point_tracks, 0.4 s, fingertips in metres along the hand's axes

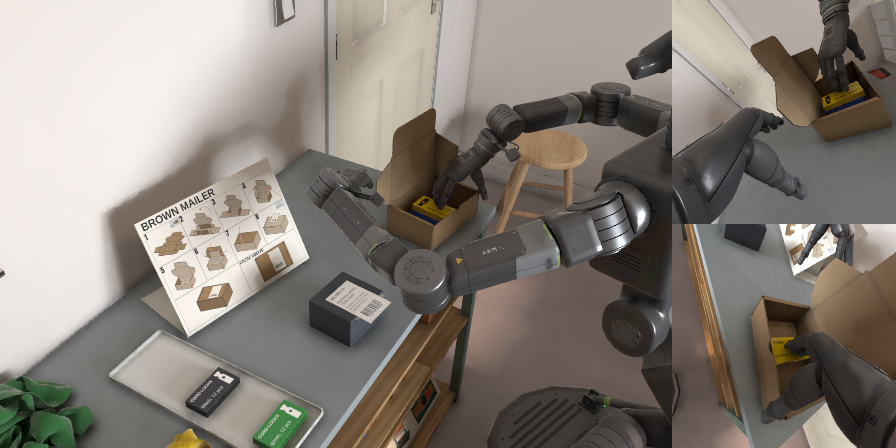R 318 -59 1744, 8 79 61, -98 17 -10, 96, tips 15 -13 123, 21 106 124, 4 106 125, -12 107 121, -28 102 104. L 57 -48 1641, 14 54 83, -33 82 -47, 96, tips 15 12 123, 21 -106 124, 4 -106 125, -12 -107 121, -28 -105 102. Base. Camera 1831, 0 -81 -59
0: (462.9, 158.9, 1.671)
1: (483.3, 195.5, 1.750)
2: (439.0, 203.3, 1.738)
3 thumb: (0.015, -0.013, 0.123)
4 index: (0.021, 0.106, 0.124)
5 middle: (0.004, 0.106, 0.125)
6 ring: (-0.012, 0.107, 0.121)
7 little: (-0.028, 0.102, 0.104)
10: (353.4, 172.3, 1.541)
11: (351.3, 222.7, 1.613)
12: (366.7, 183.4, 1.668)
13 thumb: (0.015, 0.012, 0.123)
14 index: (0.021, -0.106, 0.124)
15 middle: (0.004, -0.106, 0.125)
16 ring: (-0.012, -0.107, 0.121)
17 little: (-0.028, -0.105, 0.102)
base: (0.000, 0.000, 0.000)

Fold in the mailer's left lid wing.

0: (462.1, 161.4, 1.675)
1: (483.9, 197.1, 1.753)
2: (439.7, 206.0, 1.743)
5 middle: (0.004, 0.108, 0.126)
7 little: (-0.028, 0.104, 0.102)
10: (356.9, 175.0, 1.532)
11: (354.6, 225.6, 1.604)
12: (370.0, 186.0, 1.659)
13 thumb: (0.015, 0.011, 0.123)
17 little: (-0.028, -0.104, 0.102)
